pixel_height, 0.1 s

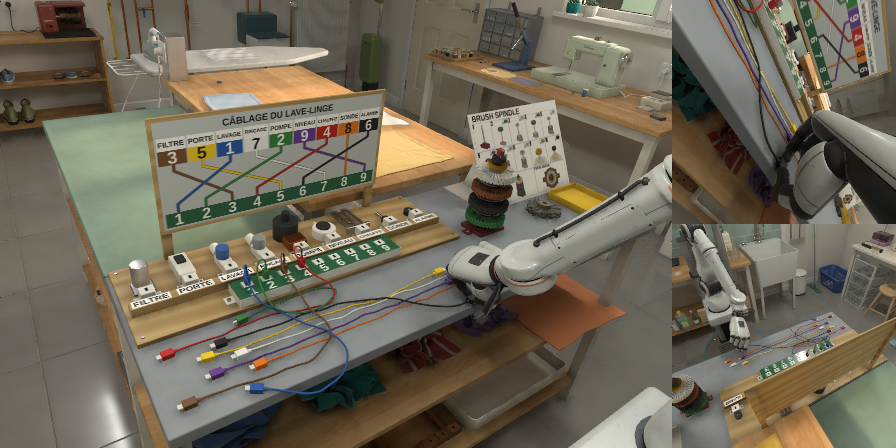R 369 723 913, 35 87 35, -61 -8 79, 2, tips 24 50 154, 26 82 157, 9 64 89, -14 61 80, -31 60 72. Base. Camera 727, 3 51 86, 100 -6 0

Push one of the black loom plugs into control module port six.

R473298002514501480498t501505498i501494498m500499500r500500500l501500500 B500500500
